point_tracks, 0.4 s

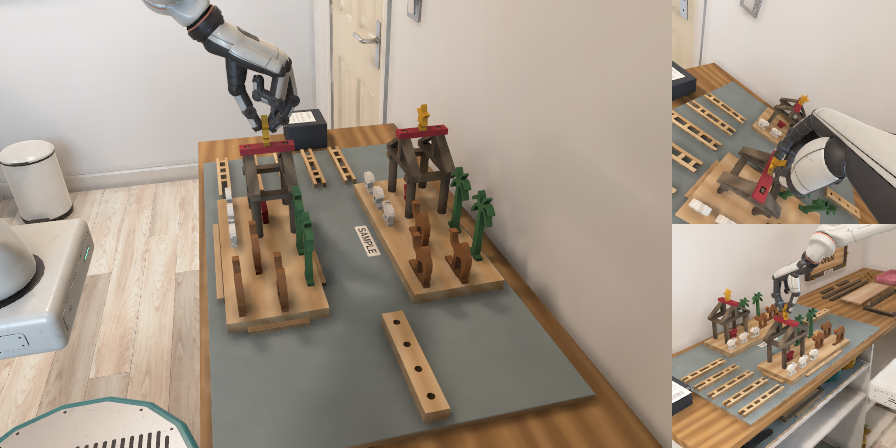R -136 -196 994, 2 83 56, 96 -16 21, 7, tips 22 53 176, 34 83 178, 9 81 178, -14 60 80, -31 60 73. Base. Camera 630, -1 -84 -54
0: (256.4, 55.7, 0.927)
1: (255.9, 120.4, 0.991)
2: (270.1, 118.7, 0.997)
3: (0.022, 0.053, 0.176)
4: (0.034, 0.083, 0.178)
5: (0.009, 0.081, 0.178)
6: (-0.014, 0.060, 0.080)
7: (-0.031, 0.060, 0.073)
base: (0.000, 0.000, 0.000)

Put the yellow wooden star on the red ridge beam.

0: (257.2, 60.4, 0.931)
1: (258.4, 124.3, 0.996)
2: (268.9, 123.0, 1.000)
3: (0.023, 0.068, 0.172)
4: (0.033, 0.076, 0.175)
5: (0.008, 0.074, 0.174)
6: (-0.015, 0.061, 0.080)
7: (-0.031, 0.060, 0.072)
